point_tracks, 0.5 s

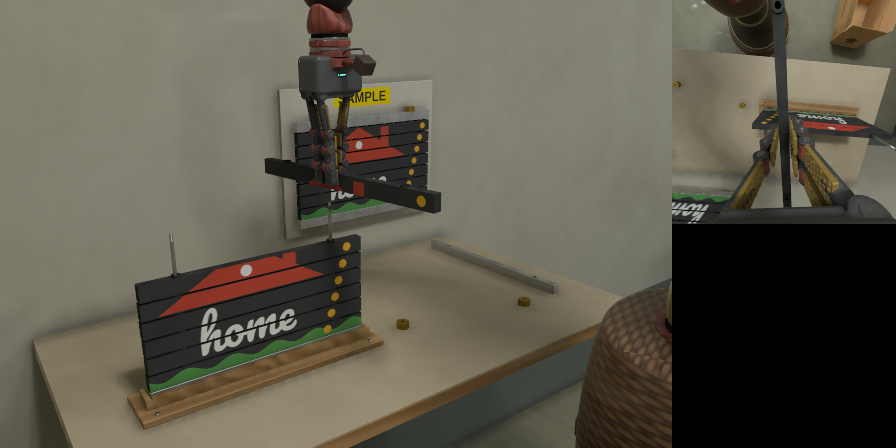R -5 -85 956, 2 96 28, -76 20 -62, 14. Base. Camera 538, -2 -96 -29
0: (330.0, 93.6, 0.922)
1: (339.9, 168.3, 0.966)
2: (323.7, 171.4, 0.945)
base: (0.000, 0.000, 0.000)

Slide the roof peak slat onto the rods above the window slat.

0: (313.9, 92.2, 0.914)
1: (319.3, 167.8, 0.957)
2: (313.4, 170.2, 0.940)
